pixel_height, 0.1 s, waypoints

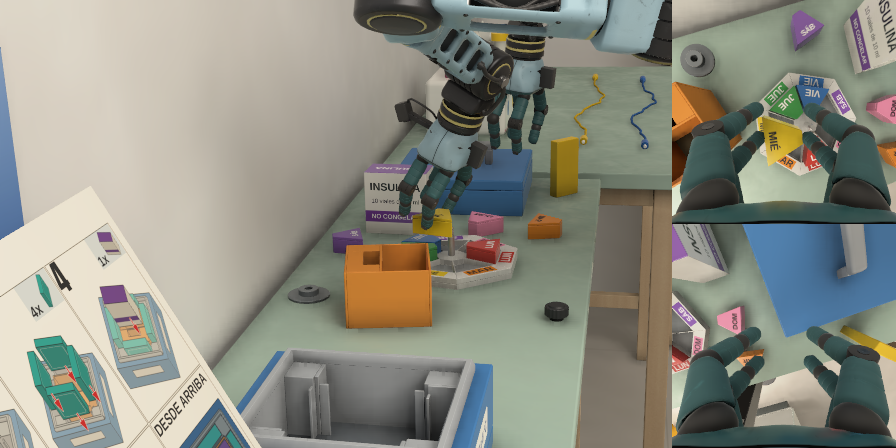R 268 414 1747, -9 99 9, 54 -3 84, 46, tips 19 -31 131, 19 31 131, -19 31 131, -19 -31 131. L 107 444 1489, -29 91 28, 56 -8 83, 41, tips 19 29 131, 19 -29 131, -19 -29 131, -19 29 131. Base. Camera 545, -1 30 95, 100 4 0

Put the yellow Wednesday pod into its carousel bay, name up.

R514137131500500500501t500500500i500500500m500500500r500500500 L427223075500500500501t500500500i500500500m500504499r500497499 B500500500
